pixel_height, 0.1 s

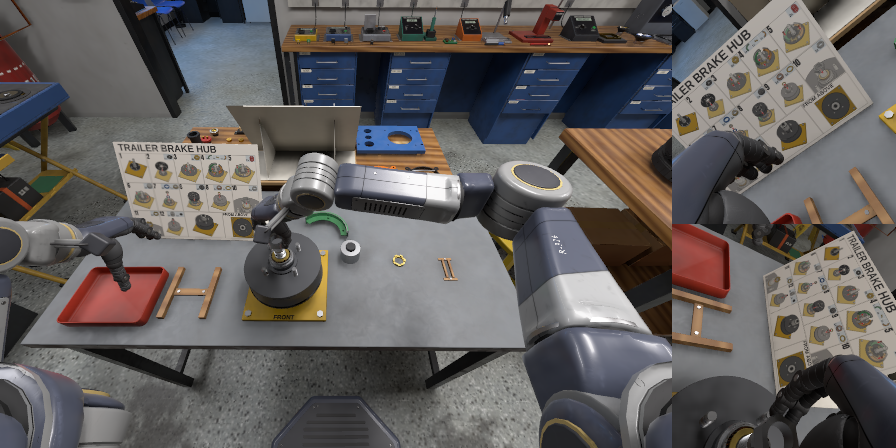R -135 465 345, 0 100 0, -85 0 53, 31, tips 15 22 124, 24 68 125, 7 68 126, -10 42 56, -22 42 51. L -394 440 278, 0 100 0, 0 0 -100, 96, tips 15 12 123, 21 -106 124, 4 -106 125, -13 -107 122, -28 -104 102. Base. Head 0 50. Camera 679, 0 77 64, 100 0 0

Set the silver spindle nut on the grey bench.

R285241214500500500485t501513497i499493498m500492498r500500500l500500500 L139257239 B500500500
